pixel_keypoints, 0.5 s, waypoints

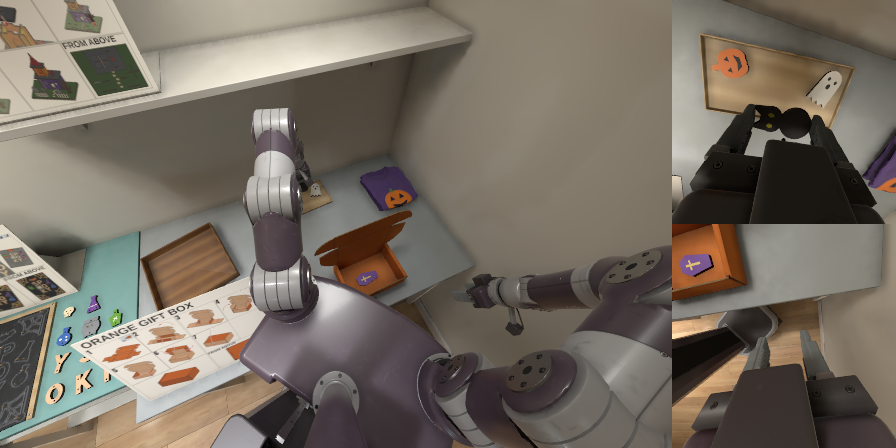R 392 208 688, -18 28 94, 91 -33 27, 45. L -157 -158 952, -6 41 91, 88 -40 24, 77. Base. Camera 859, 0 -51 -86

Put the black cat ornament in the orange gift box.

R659600500618606500633593500 L478417280490444306470455308 B500500500
